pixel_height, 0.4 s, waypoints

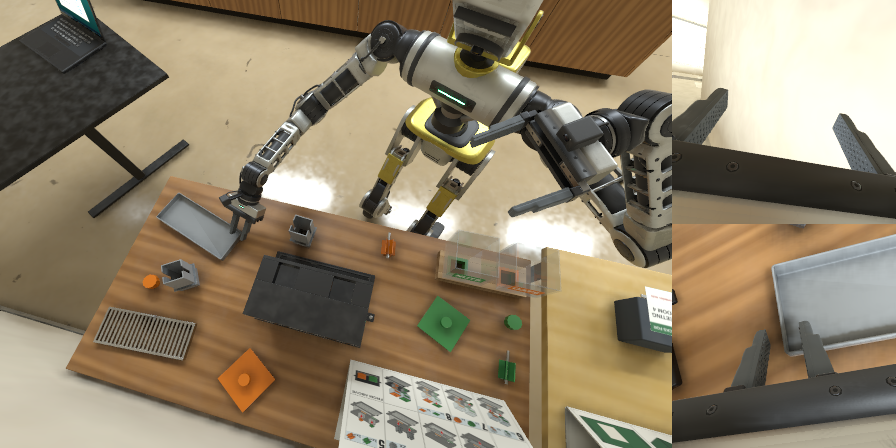R -317 899 344, -37 70 -60, -85 0 52, 32. L 231 372 235, -93 23 -27, 28 1 -96, 110. Base. Camera 933, 0 92 39, 100 1 0

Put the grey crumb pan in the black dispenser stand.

R237236025500500500500 L498172561
